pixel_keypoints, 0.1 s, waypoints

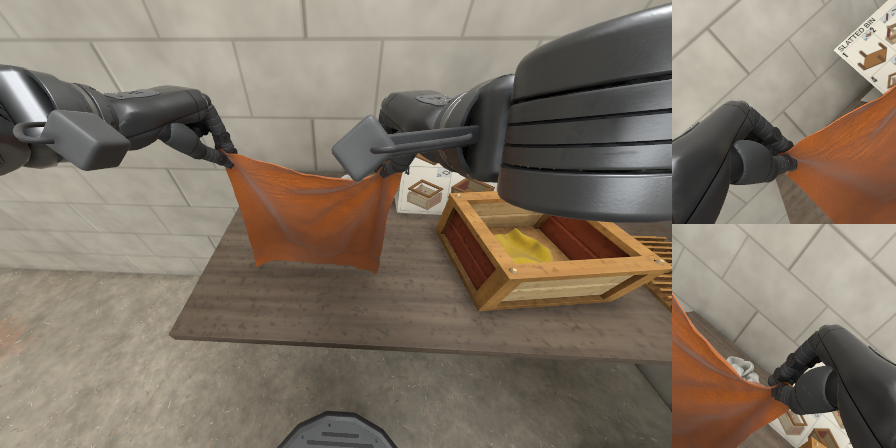R 67 -83 312, -9 29 95, -18 -94 27, 0, tips 14 40 125, 23 47 125, 6 48 125, -10 43 56, -22 42 51. L -161 -97 330, 19 31 93, -34 91 -23, 0, tips 16 -43 125, 24 -51 126, 4 -45 125, -10 -43 56, -22 -42 51. Base. Head 3 35. Camera 469, -1 -71 -70

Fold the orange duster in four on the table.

R587300501548420500545401500t503523491i497491497m499490495r500500500l501499501 L312294499386411497393390501t501478491i496513495m501508495r500500500l501501501 B500500500 E501500
